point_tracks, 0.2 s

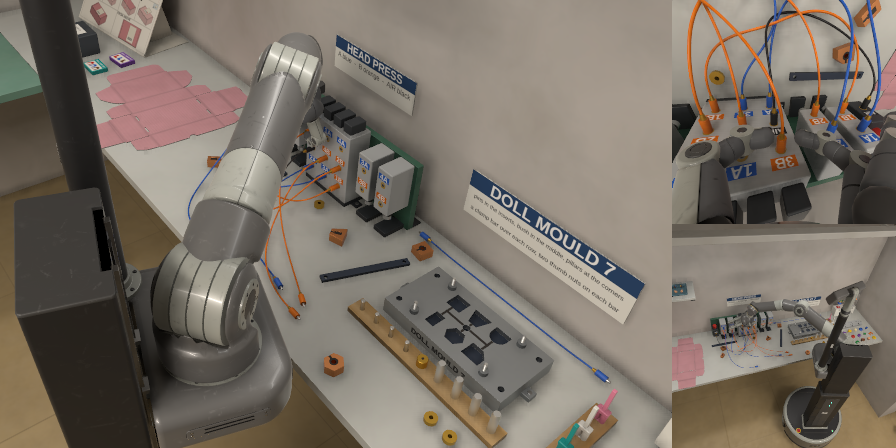R -85 -236 1681, -3 47 88, -60 -71 36, 24, tips 0 -24 157, 30 125 157, 0 23 160, -30 125 157. Base. Camera 1107, 6 -75 -66
0: (301.0, 101.8, 1.575)
1: (306.9, 136.9, 1.673)
2: (296.9, 125.6, 1.689)
3: (0.000, -0.024, 0.157)
4: (0.030, 0.125, 0.157)
5: (0.000, 0.023, 0.160)
6: (-0.030, 0.125, 0.157)
base: (0.000, 0.000, 0.000)

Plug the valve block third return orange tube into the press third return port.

0: (301.0, 101.8, 1.575)
1: (306.6, 136.6, 1.674)
2: (297.2, 125.9, 1.689)
3: (0.000, -0.023, 0.157)
5: (0.000, 0.021, 0.160)
